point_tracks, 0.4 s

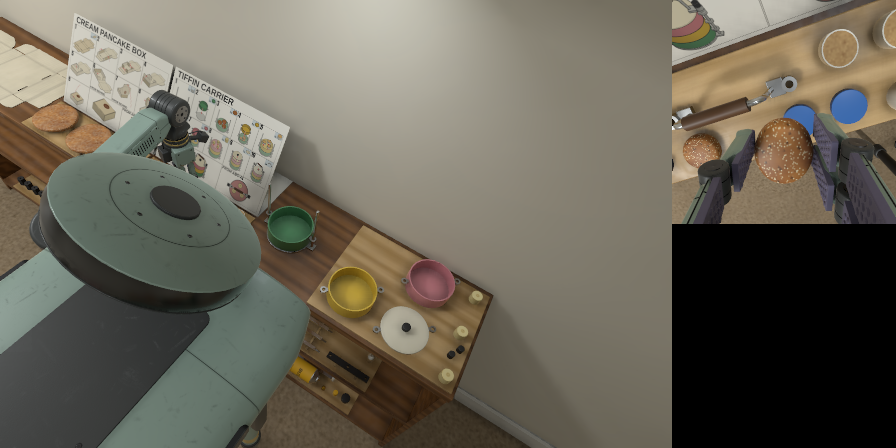R -428 -127 1160, -15 59 79, 64 67 -37, 44. Base. Camera 1037, 15 -59 -79
0: (177.0, 146.9, 1.064)
1: (177.9, 171.0, 1.172)
2: (189.3, 185.3, 1.148)
base: (0.000, 0.000, 0.000)

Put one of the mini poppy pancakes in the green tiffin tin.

0: (208.8, 145.1, 1.034)
1: (209.0, 169.8, 1.143)
2: (217.2, 185.6, 1.114)
